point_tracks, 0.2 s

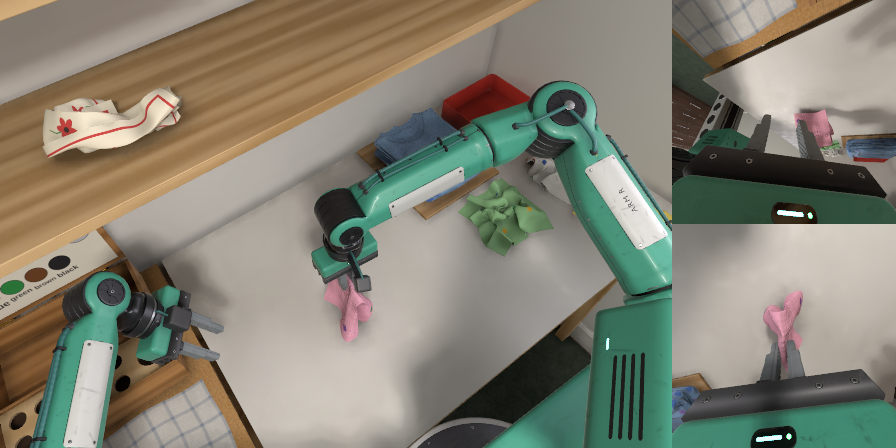R 22 110 904, 7 58 81, -87 43 -24, 10. L -213 204 803, 64 45 62, 0 -81 58, 38. Base. Camera 938, -7 -58 -81
0: (343.2, 246.2, 0.807)
1: (353.2, 276.0, 0.908)
2: (339.8, 283.1, 0.901)
10: (150.2, 318.7, 0.728)
11: (214.6, 324.9, 0.820)
12: (209.3, 357.4, 0.786)
base: (0.000, 0.000, 0.000)

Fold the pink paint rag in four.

0: (356.8, 231.8, 0.799)
1: (364.4, 264.5, 0.899)
2: (352.3, 269.5, 0.894)
10: (150.3, 318.6, 0.728)
11: (214.6, 324.9, 0.820)
12: (209.3, 357.4, 0.786)
